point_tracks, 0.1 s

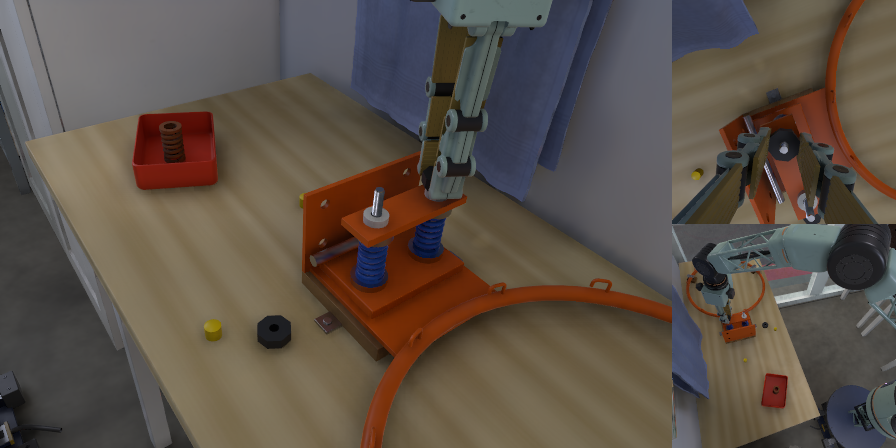R 111 -61 579, -5 79 62, 13 62 -78, 34. Camera 465, 5 -78 -62
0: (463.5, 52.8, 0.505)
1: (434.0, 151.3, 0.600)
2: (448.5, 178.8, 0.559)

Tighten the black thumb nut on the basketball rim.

0: (463.8, 52.7, 0.505)
1: (438.6, 159.4, 0.587)
2: (443.9, 169.7, 0.571)
